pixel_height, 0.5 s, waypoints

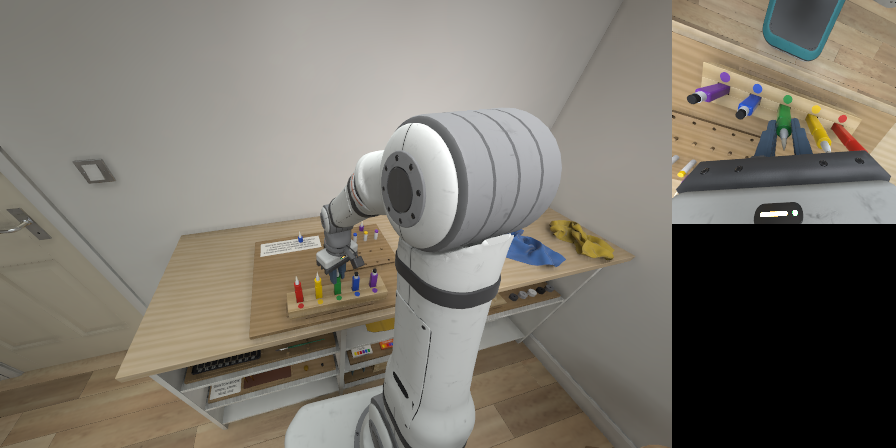R 4 542 434, 0 100 1, -78 1 -62, 20. Base. Camera 679, 0 62 79, 100 0 0

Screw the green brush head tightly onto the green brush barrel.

R337276137500407500515 B500500500
